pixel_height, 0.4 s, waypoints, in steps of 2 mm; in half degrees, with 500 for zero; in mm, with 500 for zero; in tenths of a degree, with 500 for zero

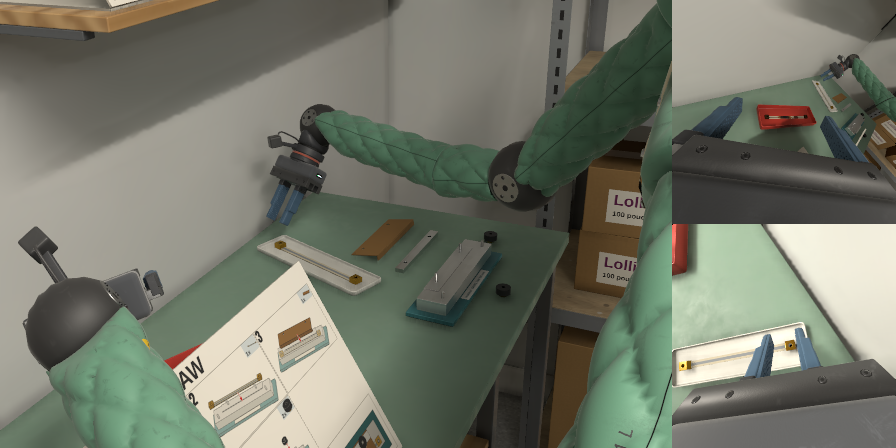R -140 687 1530, -44 79 -43, -70 0 71, 31. L -281 456 799, -20 38 90, 93 -22 30, 110. Base. Camera 1584, -1 42 91, 100 3 0

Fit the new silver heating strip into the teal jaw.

R279238422501500500496 L100299564 B500500500
